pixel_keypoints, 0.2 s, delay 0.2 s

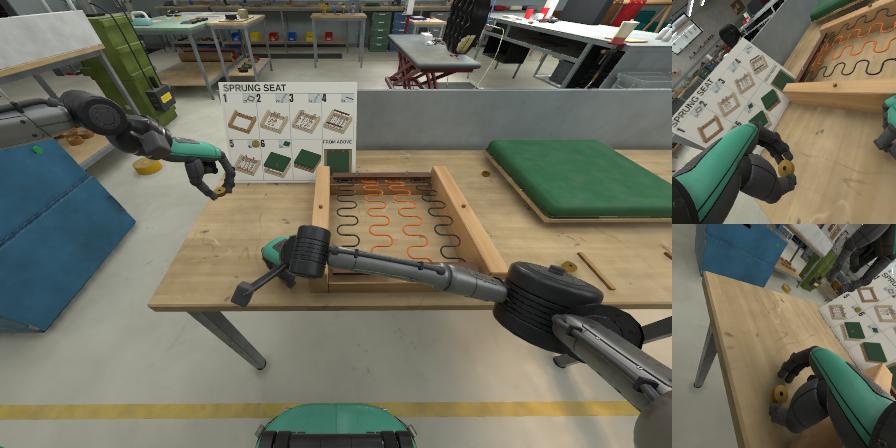R -120 117 509, -2 66 75, -65 -58 49, 38, tips 15 21 124, 23 74 125, 6 74 125, -10 41 66, -21 39 60. L -260 -75 502, 1 69 73, -57 60 -56, 17, tips 15 -30 124, 24 -61 124, 6 -63 124, -10 -43 56, -22 -42 51. Base. Head 0 38. Camera 466, 0 -68 -73

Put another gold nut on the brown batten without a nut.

R437529504452587510442566496t500508500i500490500m500490500r500500500l500500500 L360372501380452510388444492t502487496i500502500m500509496r500500500l500500500 B500500500
